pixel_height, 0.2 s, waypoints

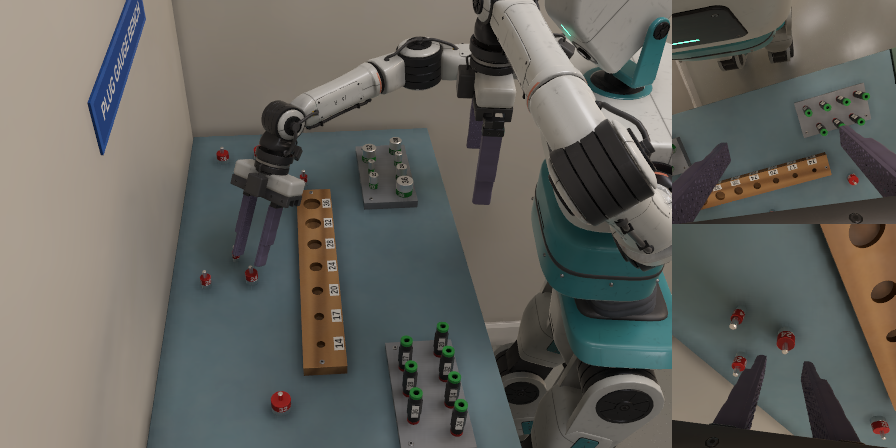R -164 920 1003, -26 88 -39, 82 0 -57, 42. L 207 629 874, 0 100 0, -8 0 -100, 128. Base. Camera 991, 0 65 76, 100 0 0

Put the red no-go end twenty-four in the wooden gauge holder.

R249260052500500501500 L477166362
